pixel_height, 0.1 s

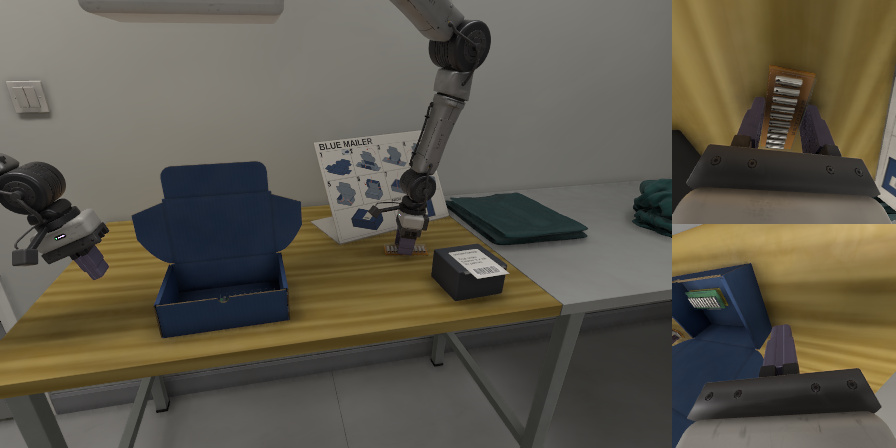R -445 350 603, 33 94 8, -92 34 -21, 0. L 181 462 912, -14 99 1, 2 0 100, 46. Base. Camera 480, 0 40 92, 100 1 0

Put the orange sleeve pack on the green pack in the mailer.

R097268130500500500501 L403234051500500500497 B500500500
